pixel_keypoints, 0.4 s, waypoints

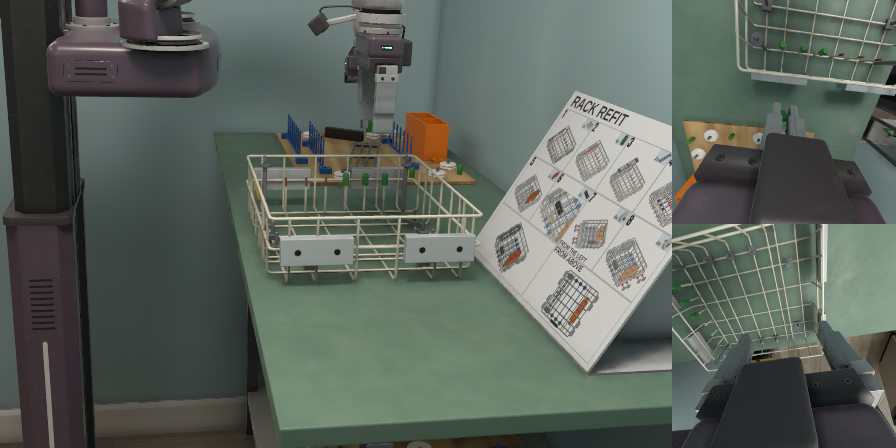R 57 -156 1245, -5 95 31, 18 31 -93, 94. L 64 -192 1590, -1 99 11, -99 0 -12, 11. Base. Camera 459, 4 -95 -31

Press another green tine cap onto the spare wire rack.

R542217500 L513259448498359455507361445 B500500500
